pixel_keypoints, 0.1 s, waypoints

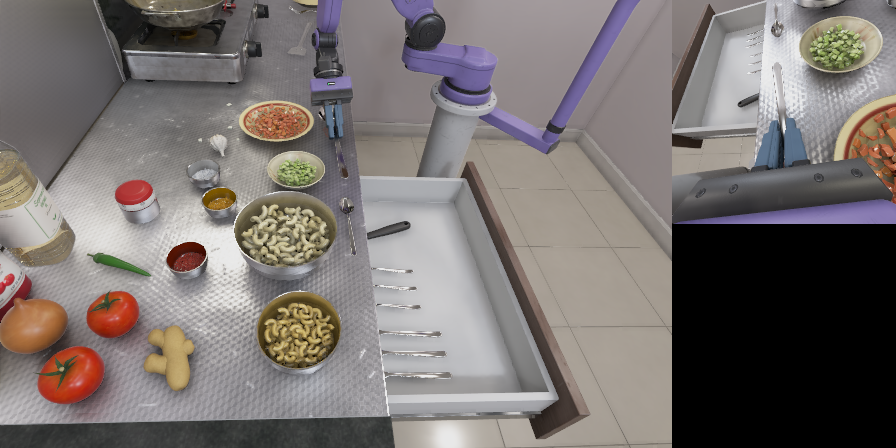R -1 -214 876, 12 99 5, -99 12 -10, 10. Camera 669, 6 -68 -73

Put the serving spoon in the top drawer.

R494264458505344458495345459
